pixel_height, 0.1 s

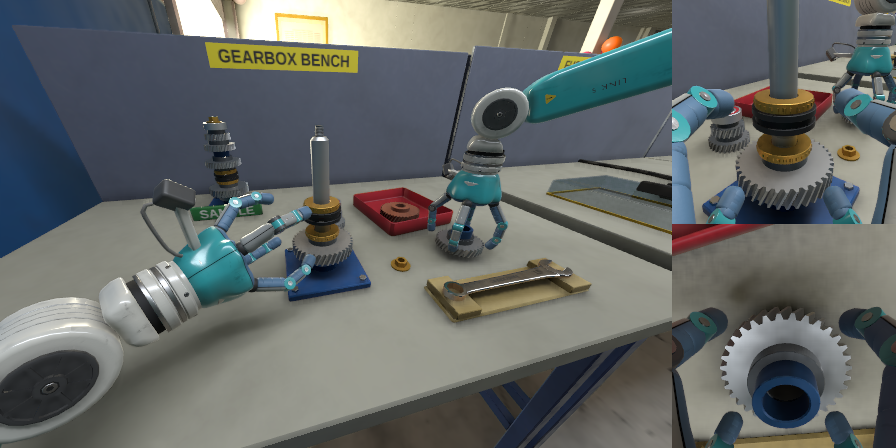R 246 223 384, -1 100 0, 79 1 -62, 91, tips 0 -54 123, 53 0 124, 0 51 124, -51 0 123. L -67 148 263, 63 -5 78, 54 -70 -47, 85, tips 0 50 123, 49 0 123, 0 -49 123, -49 0 123. Base. Camera 258, 0 46 89, 100 0 0

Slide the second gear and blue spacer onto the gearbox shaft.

R458238023500500500509t500497500i504500499m500506499r494500499 L281217131512500491504t500501500i503500500m500497500r497500500 B500500500
